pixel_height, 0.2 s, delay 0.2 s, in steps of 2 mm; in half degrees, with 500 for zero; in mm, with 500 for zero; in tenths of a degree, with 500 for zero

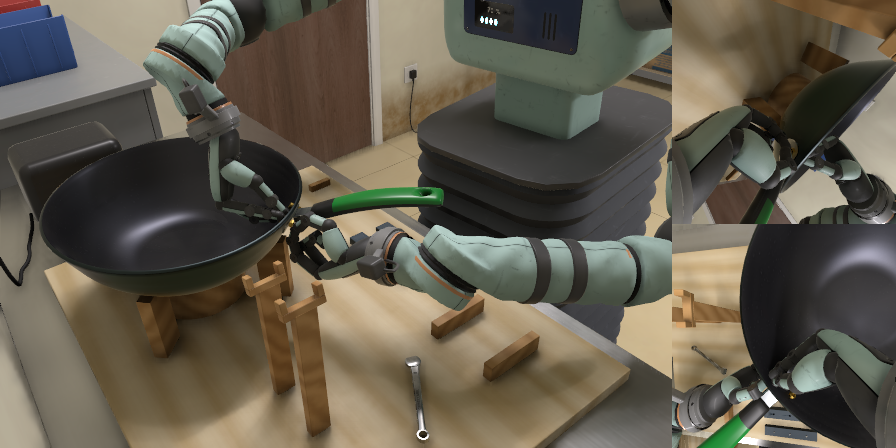R -97 381 600, 83 46 -31, -51 86 -9, 0, tips 10 37 104, 18 39 104, 3 39 105. L -81 397 599, -70 -46 55, 42 -88 -20, 0, tips 14 -34 89, 17 -42 90, 5 -37 54. Base. Camera 1397, -4 56 83, 100 7 0

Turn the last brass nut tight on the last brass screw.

R276212508500500500501t503505498i500498499m500499499 L291223501500500500500t501501500i499500500m500500500 B500500500
